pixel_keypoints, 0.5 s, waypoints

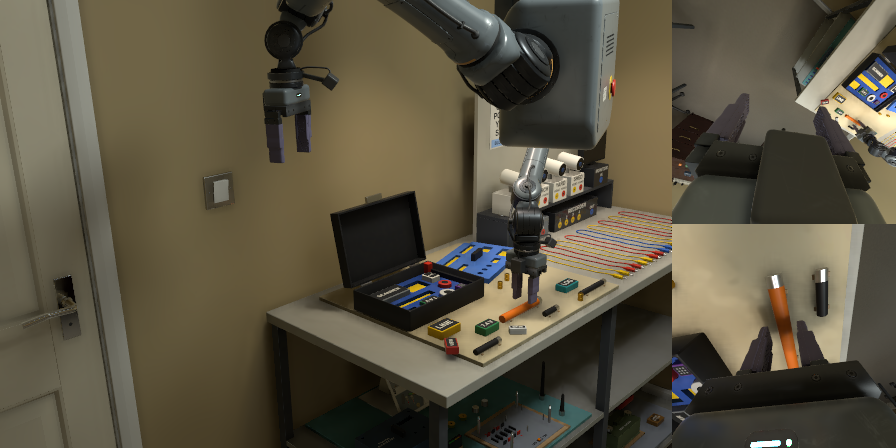R 500 190 1853, 4 95 29, 66 19 -72, 36. L -87 -141 1353, 4 96 29, 44 -28 85, 94. Base. Camera 803, -4 -96 -29

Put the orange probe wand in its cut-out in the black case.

R688555504677613504695622504 L450296500 B500500500
